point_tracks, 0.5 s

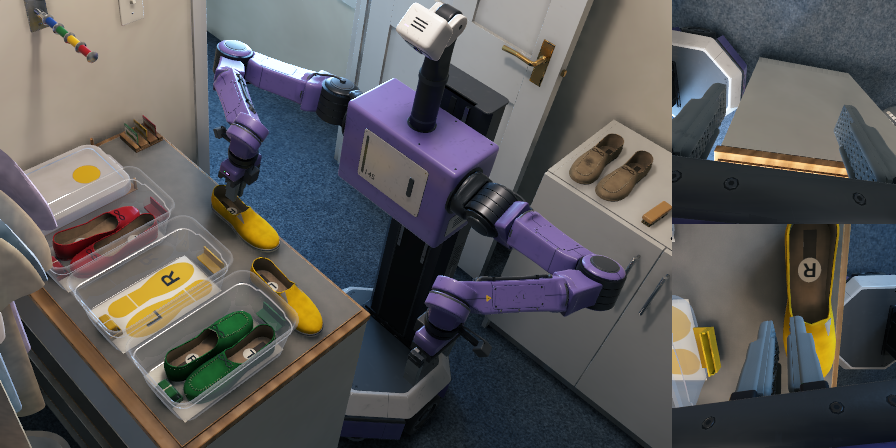R -248 -77 1784, -24 61 76, 59 -53 61, 13. L 184 278 1464, -11 68 72, -71 46 -54, 94. Base. Camera 2204, 11 -69 -72
0: (240.8, 158.6, 1.693)
1: (229.0, 195.0, 1.774)
2: (238.0, 188.3, 1.794)
10: (439.6, 326.7, 1.378)
11: (408.3, 377.8, 1.434)
12: (444.7, 346.0, 1.495)
base: (0.000, 0.000, 0.000)

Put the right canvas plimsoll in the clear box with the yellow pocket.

0: (237.4, 148.8, 1.726)
1: (226.6, 183.8, 1.810)
2: (236.8, 178.3, 1.828)
10: (439.5, 326.5, 1.378)
11: (408.3, 377.7, 1.434)
12: (444.7, 345.9, 1.495)
